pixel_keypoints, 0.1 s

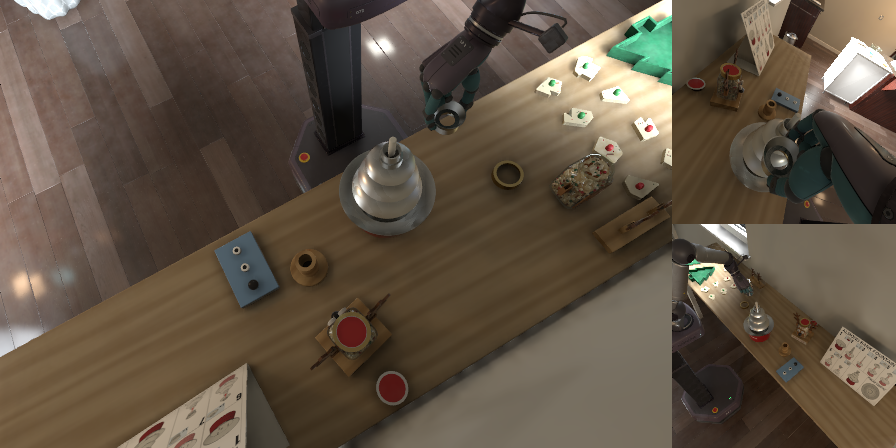R 189 -182 685, 15 49 86, -91 40 -7, 25, tips 15 18 124, 16 72 125, 6 45 63, -10 42 56, -22 42 51. Base. Camera 1776, -7 -33 -94

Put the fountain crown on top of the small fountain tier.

R578253451584341457568350460t501514498i502485497m500500500r500500500l500500500 B500500500
